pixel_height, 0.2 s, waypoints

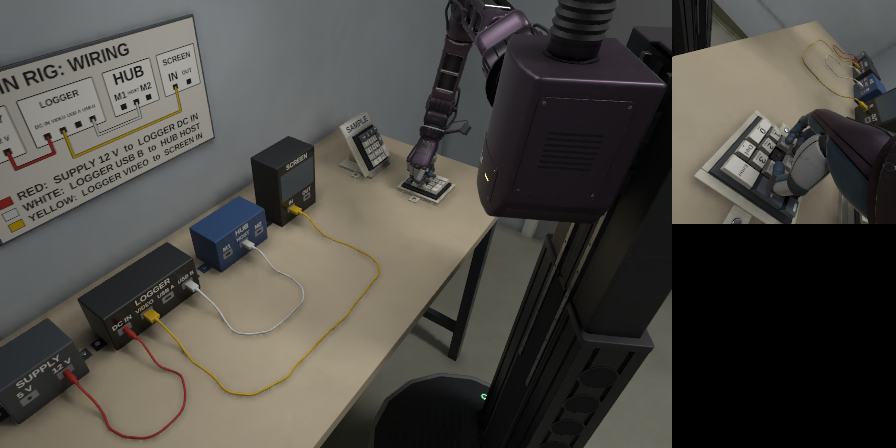R 242 700 1051, 11 99 8, -59 13 -80, 16, tips 14 19 90, 15 59 90, 6 37 63, -8 34 55, -18 33 50. Base. Camera 730, 0 63 78, 100 0 0

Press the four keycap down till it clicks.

R425183020501500499501t501499500i500501502m500500500r500500499l500500500 B500500500
